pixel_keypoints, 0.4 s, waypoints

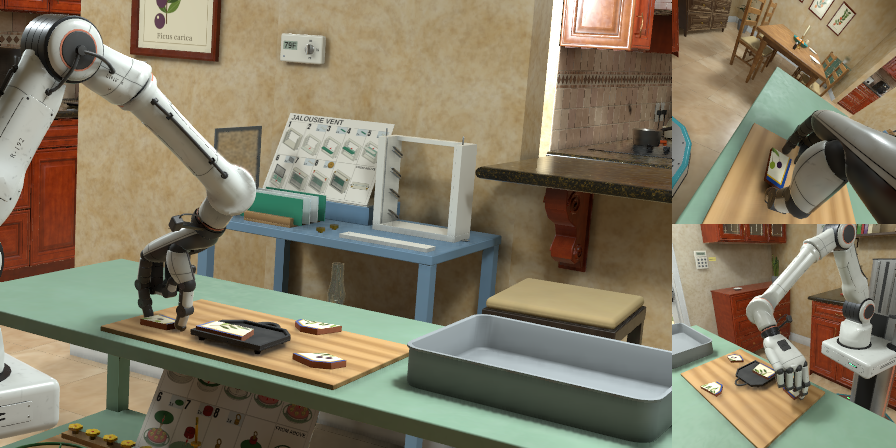R -322 170 2091, -8 98 17, -76 -17 63, 43, tips 21 22 177, 22 111 178, 9 62 105, -14 57 94, -31 56 85. Base. Camera 569, 6 -98 -17

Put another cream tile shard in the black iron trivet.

R332541500338639502320630498t500506500i500490500m500500501r500500500l500500500 B500500500
